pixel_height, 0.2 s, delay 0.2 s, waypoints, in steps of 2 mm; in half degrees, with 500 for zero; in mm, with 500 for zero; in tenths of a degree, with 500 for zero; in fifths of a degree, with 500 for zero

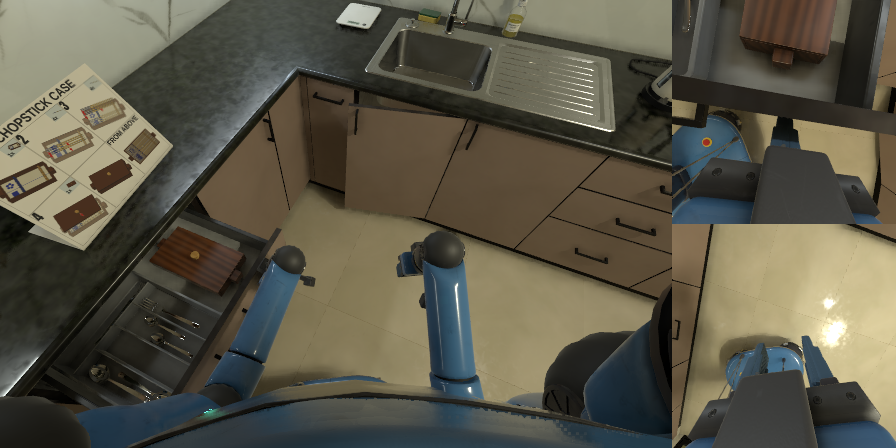R 192 727 326, -2 97 26, 100 0 10, 50. L -199 845 350, -41 90 18, 40 0 92, 0. Base. Head -6 57. Camera 1564, 0 84 54, 100 0 0

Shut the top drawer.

R410269419500501500500 L238266359509500521500 B500499500 E498500
